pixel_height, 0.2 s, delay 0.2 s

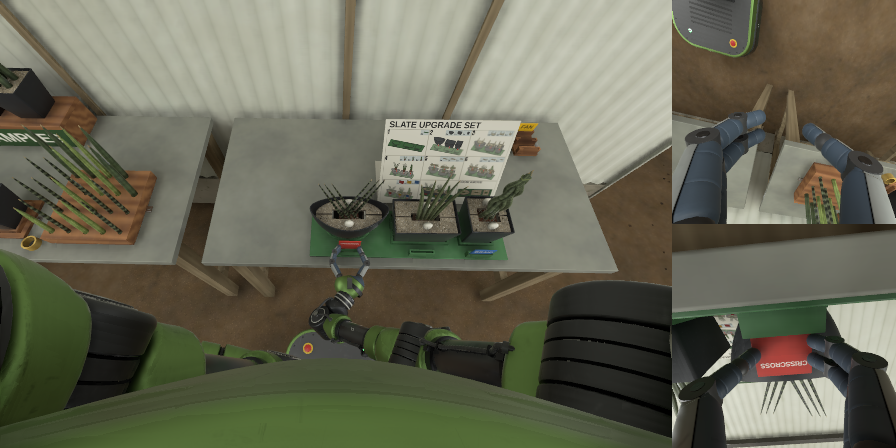R 42 885 327, 1 1 100, -100 1 1, 50, tips 0 -34 145, 12 33 147, -12 33 147. L -500 726 64, 0 99 15, -99 2 -15, 40, tips 0 29 146, 12 -28 146, -12 -28 147. Base. Camera 941, 0 90 43, 100 0 0

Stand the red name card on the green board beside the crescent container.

R347252059500500500485t500505499i500496499m500495500 L122331215t500499500i500499500m500499500 B500500500
